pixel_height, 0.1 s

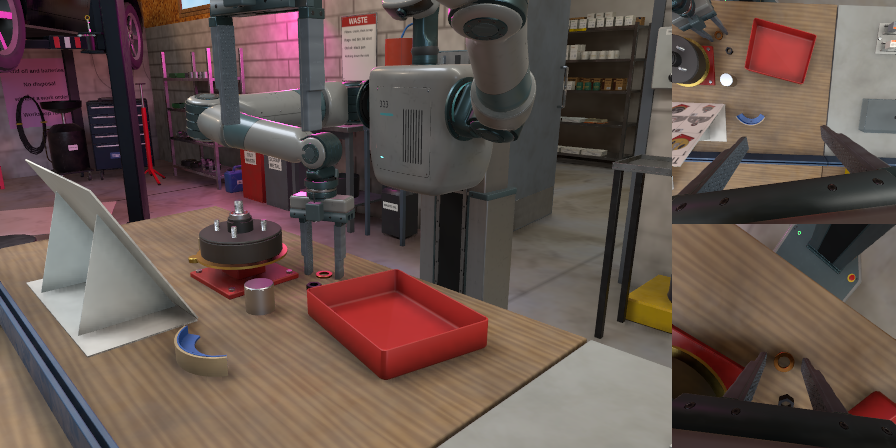R -36 424 1101, 0 100 0, 91 0 -42, 62. L -83 59 667, 0 100 0, 77 0 -63, 128. Camera 437, -1 28 96, 100 2 0

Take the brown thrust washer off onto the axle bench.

R323268015500500500501 L267116378
